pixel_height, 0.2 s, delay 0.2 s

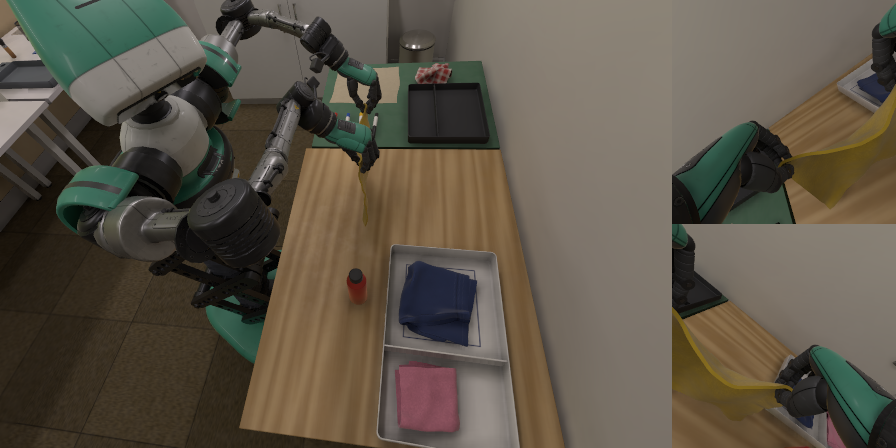R 1 589 589, 10 99 -1, 99 -11 -6, 0, tips 15 42 123, 21 56 125, 4 56 124, -13 51 122, -27 53 109. L 22 590 791, 7 99 -9, -98 8 16, 0, tips 16 -41 124, 22 -56 125, 4 -54 124, -13 -51 122, -27 -52 110. Base. Camera 876, -8 82 57, 99 10 0

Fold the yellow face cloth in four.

R362164275501500501500t501510496i499492497m500499500r500501500l500500500 L366110275500500501500t500484494i499510496m501502499r500500500l500500500 B500500500
